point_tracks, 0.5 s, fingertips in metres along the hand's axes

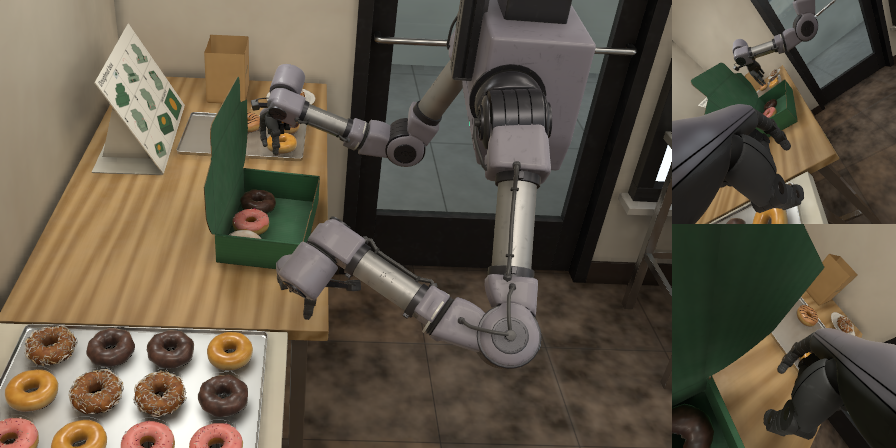R -168 -204 1968, 0 89 46, -37 -43 82, 31, tips 15 14 124, 23 78 125, 5 44 74, -11 40 66, -27 38 59. L -55 141 1405, -7 71 70, 10 70 -70, 30, tips 15 -16 124, 23 -77 126, 5 -44 74, -11 -40 66, -27 -37 60. Base. Camera 1922, 5 -82 -57
0: (268.9, 100.4, 1.913)
1: (273.6, 148.1, 1.947)
2: (267.7, 141.3, 1.989)
3 thumb: (0.015, 0.014, 0.124)
4 index: (0.023, 0.078, 0.125)
5 middle: (0.005, 0.044, 0.074)
6 ring: (-0.011, 0.040, 0.066)
7 little: (-0.027, 0.038, 0.059)
10: (308.6, 254.8, 1.321)
11: (306.3, 309.1, 1.388)
12: (304.5, 288.4, 1.423)
13 thumb: (0.015, -0.016, 0.124)
14 index: (0.023, -0.077, 0.126)
15 middle: (0.005, -0.044, 0.074)
16 ring: (-0.011, -0.040, 0.066)
17 little: (-0.027, -0.037, 0.060)
base: (0.000, 0.000, 0.000)

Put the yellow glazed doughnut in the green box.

0: (268.7, 99.9, 1.914)
1: (273.4, 147.5, 1.948)
2: (267.6, 140.8, 1.990)
6 ring: (-0.012, 0.040, 0.065)
10: (308.4, 254.5, 1.322)
11: (306.2, 308.7, 1.389)
12: (304.4, 288.1, 1.424)
13 thumb: (0.015, -0.015, 0.124)
base: (0.047, -0.122, -0.115)
